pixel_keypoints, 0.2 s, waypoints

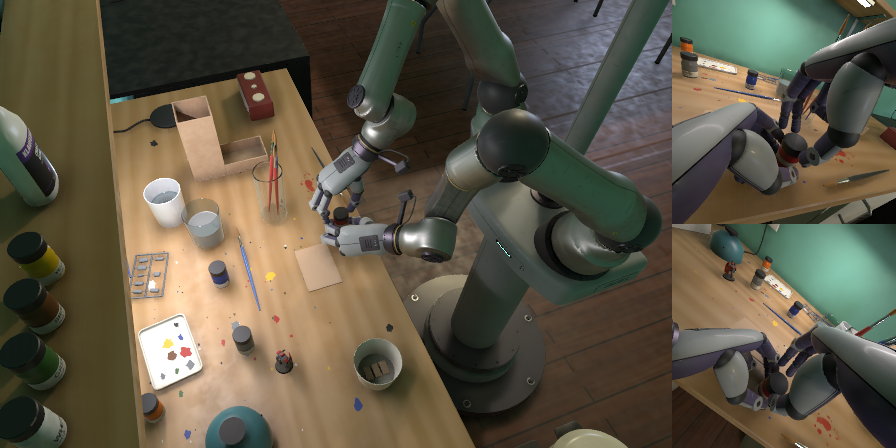R 8 -29 1076, -1 62 79, -91 32 -26, 42, tips 17 25 137, 26 88 138, 5 78 138, -11 31 88. L 11 -1 1106, -32 -25 91, 92 -30 25, 25, tips 16 -29 136, 24 -70 137, 5 -72 138, -11 -28 70. Camera 1690, 0 -62 -79

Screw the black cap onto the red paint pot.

R505424500512476497495485502t500504500i500494500m500497501r500500500 L522519503510494502497501505t502470489i499514495m500515495r500500500
